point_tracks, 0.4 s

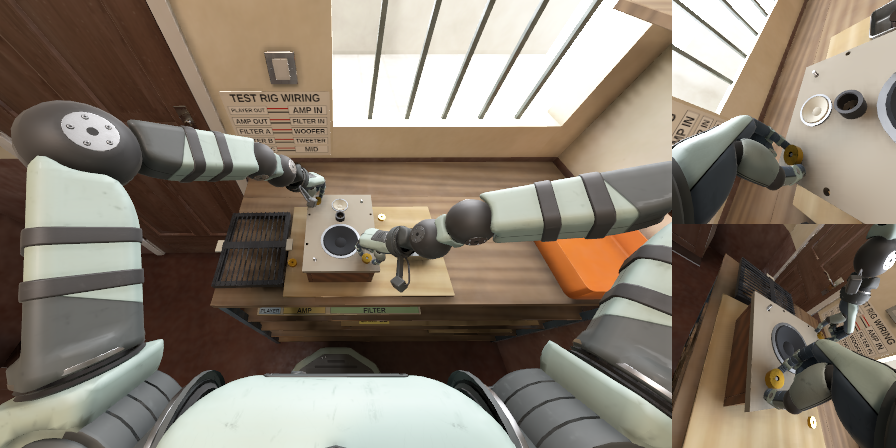R 81 84 566, -1 57 82, -78 -51 35, 15, tips 12 21 104, 13 59 106, 6 38 53, -8 36 47. L -59 -74 678, -1 57 82, -57 67 -48, 15, tips 13 -20 104, 13 -59 106, 6 -36 59, -8 -35 52. Base. Head 0 55. Camera 637, 0 -57 -82
0: (374.4, 230.7, 0.467)
1: (373.0, 260.3, 0.560)
2: (361.4, 252.5, 0.572)
3: (0.012, 0.021, 0.104)
4: (0.013, 0.059, 0.106)
5: (0.006, 0.038, 0.053)
6: (-0.008, 0.036, 0.047)
10: (312.6, 167.7, 0.580)
11: (311.9, 202.1, 0.670)
12: (319.0, 195.0, 0.687)
13: (0.013, -0.020, 0.104)
14: (0.013, -0.059, 0.106)
15: (0.006, -0.036, 0.059)
16: (-0.008, -0.035, 0.052)
base: (0.000, 0.000, 0.000)
head: (0.002, 0.960)

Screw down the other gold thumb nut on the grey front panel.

0: (374.6, 230.8, 0.467)
1: (373.1, 260.3, 0.560)
2: (361.7, 252.5, 0.572)
3: (0.011, 0.021, 0.104)
4: (0.014, 0.058, 0.106)
6: (-0.008, 0.035, 0.048)
10: (313.4, 167.6, 0.580)
11: (312.5, 202.0, 0.669)
12: (319.6, 194.9, 0.686)
14: (0.012, -0.059, 0.106)
15: (0.005, -0.036, 0.062)
16: (-0.008, -0.034, 0.055)
